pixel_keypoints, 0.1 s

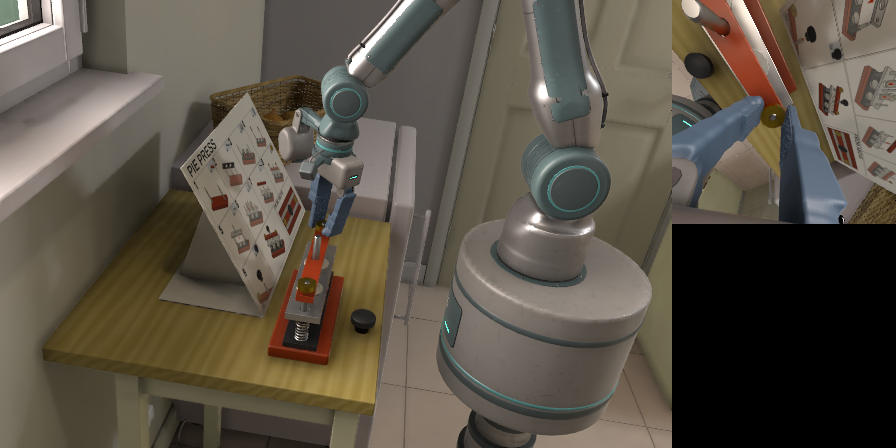R -31 -5 1201, -18 83 53, -63 -51 59, 27. Base. Camera 710, 11 -87 -47

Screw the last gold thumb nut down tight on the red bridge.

R494408500492507497473482504 B500500500
